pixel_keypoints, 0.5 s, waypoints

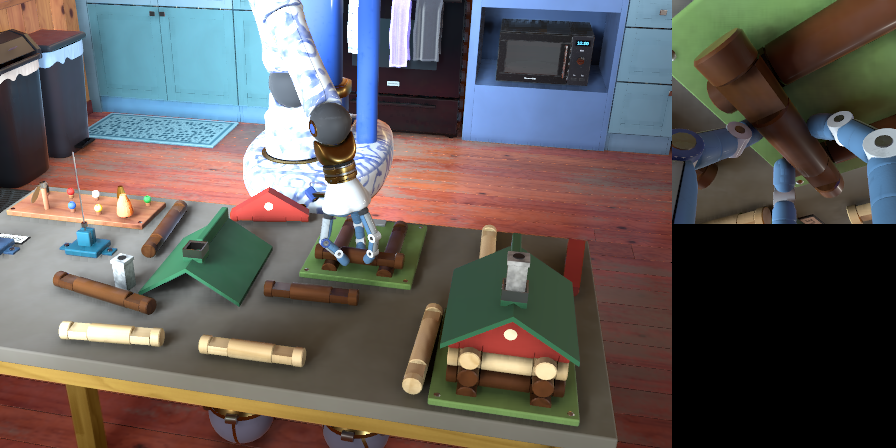R 40 57 1406, 20 93 30, 94 -27 21, 36, tips 0 -25 146, 25 14 147, -21 12 146. Base. Camera 710, 0 -90 -44

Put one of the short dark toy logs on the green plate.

R508458502504556501536541502t500496500i504502500m496502500 B500500500
